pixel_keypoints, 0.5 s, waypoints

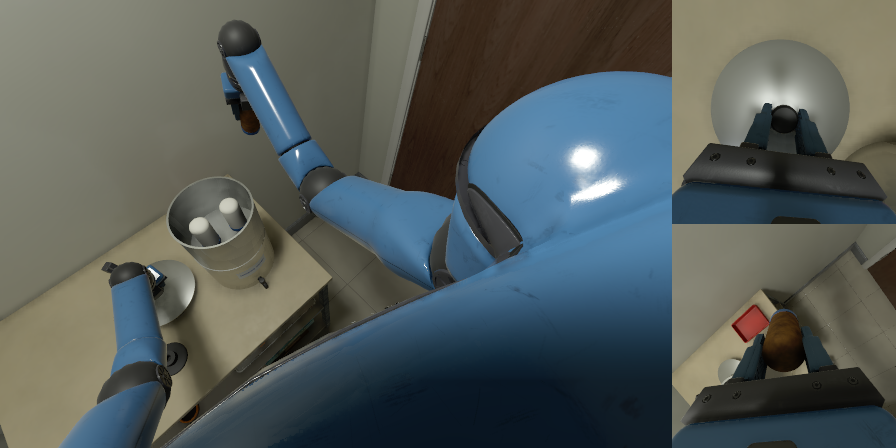R -223 -286 782, -20 22 96, 95 -18 24, 48. L -545 194 916, -28 31 91, 55 -72 42, 35. Base. Head -37 60. Camera 948, 0 -50 -87

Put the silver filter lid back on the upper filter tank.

R408286498401333500424330497 L261546271289550301274570303 B500500500
